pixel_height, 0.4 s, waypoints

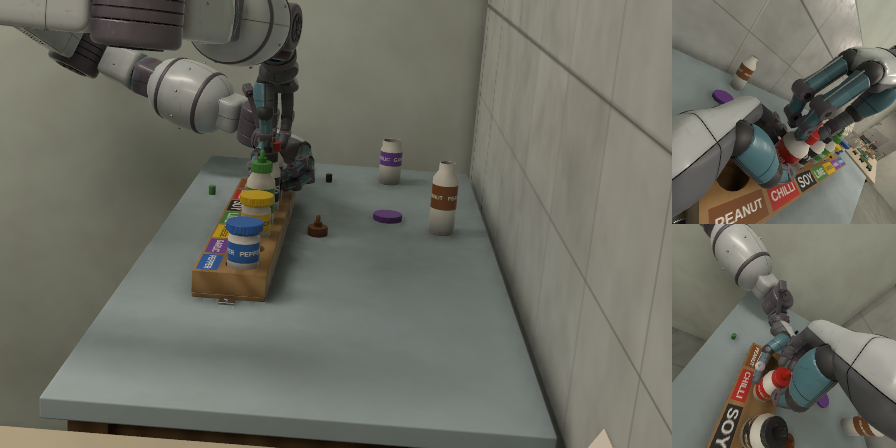R -92 404 1835, 0 100 -1, 20 1 98, 42, tips 22 26 153, 33 89 154, 9 89 155. L -90 475 1842, -29 31 -91, -95 0 30, 41, tips 21 -27 153, 34 -88 155, 10 -89 154. Base. Camera 554, 2 29 96, 100 -7 0

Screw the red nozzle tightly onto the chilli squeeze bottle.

R271140149499434500501t500500500i500500501m500499500 L271175079500500500485t502476494i499511498m499513496 B500500500
